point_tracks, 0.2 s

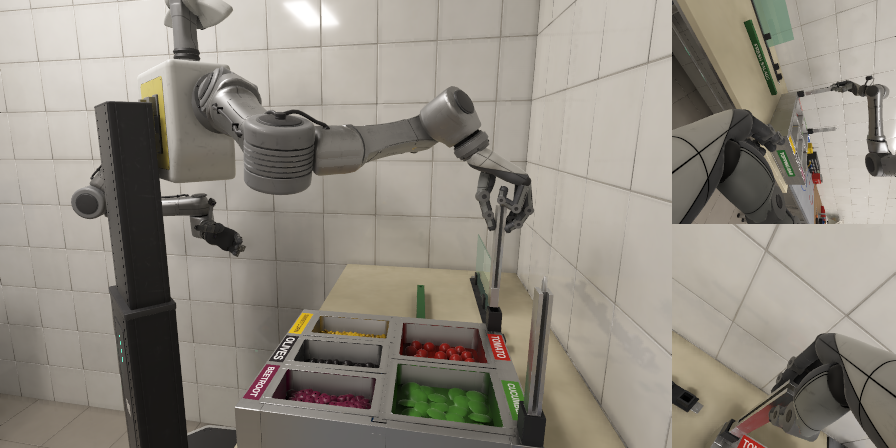R 315 0 806, 0 98 21, 98 4 -20, 10, tips 16 36 134, 25 62 135, 7 63 135, -11 47 60. L -331 31 1197, 3 -3 -100, -90 -43 -1, 104, tips 9 10 133, 25 -112 135, 6 -113 135, -11 -113 131. Base. Camera 490, -1 -98 -21
0: (505.2, 159.3, 0.781)
1: (491.5, 222.4, 0.809)
2: (508.4, 223.1, 0.803)
3: (0.016, 0.036, 0.134)
4: (0.025, 0.062, 0.135)
5: (0.007, 0.063, 0.135)
6: (-0.011, 0.047, 0.060)
10: (227.9, 234.0, 1.317)
11: (198.7, 224.4, 1.197)
12: (238.1, 243.2, 1.198)
13: (0.009, 0.010, 0.133)
14: (0.025, -0.112, 0.135)
15: (0.006, -0.113, 0.135)
16: (-0.011, -0.113, 0.131)
base: (0.000, 0.000, 0.000)

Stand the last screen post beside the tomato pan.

0: (504.8, 160.5, 0.781)
1: (495.1, 223.8, 0.808)
2: (506.3, 224.1, 0.803)
3: (0.016, 0.060, 0.125)
4: (0.023, 0.048, 0.130)
5: (0.007, 0.053, 0.130)
10: (227.8, 234.0, 1.317)
11: (198.6, 224.4, 1.196)
12: (238.1, 243.2, 1.198)
